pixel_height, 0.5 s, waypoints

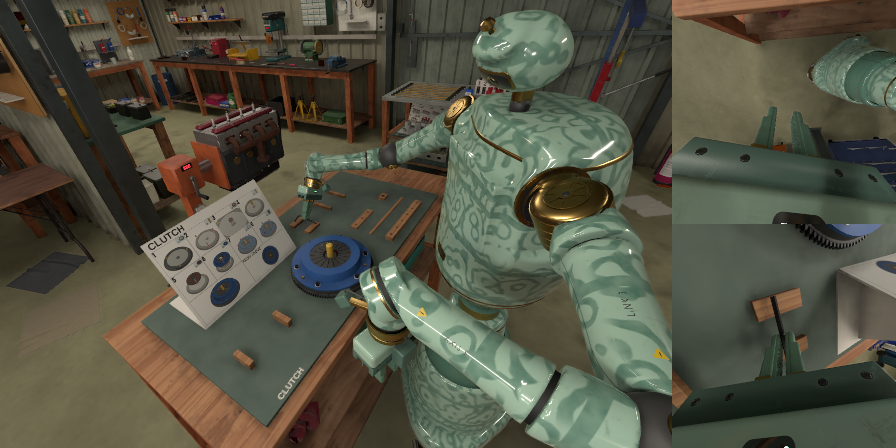R -172 703 1018, -28 87 -42, -47 -50 -72, 6. L 51 542 293, 0 100 0, 78 0 62, 21. Base. Camera 750, -4 59 80, 100 7 0

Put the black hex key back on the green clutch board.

R306218033501501499510 L385367208 B500500500
